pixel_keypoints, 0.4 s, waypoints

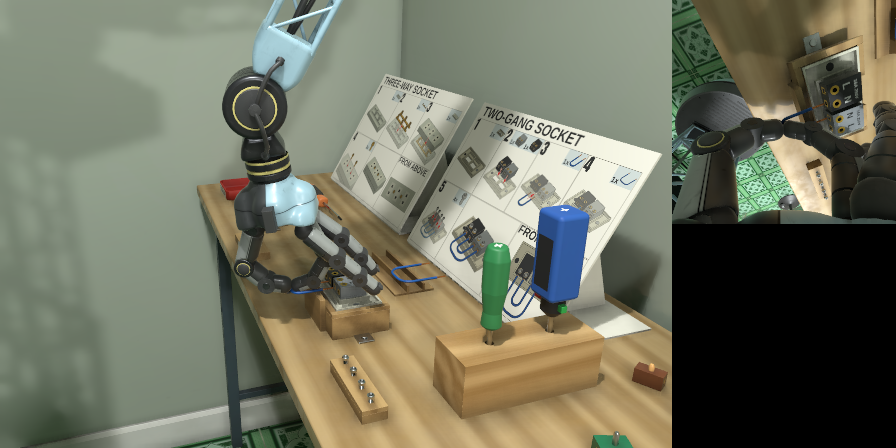R -62 94 904, 15 91 40, 99 -11 -11, 0, tips 0 -12 158, 30 115 164, 0 8 161, -30 119 162. Camera 459, 0 -94 -35

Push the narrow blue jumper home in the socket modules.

R444482502451595502467593501t500501500i500500500m500499500r500499500
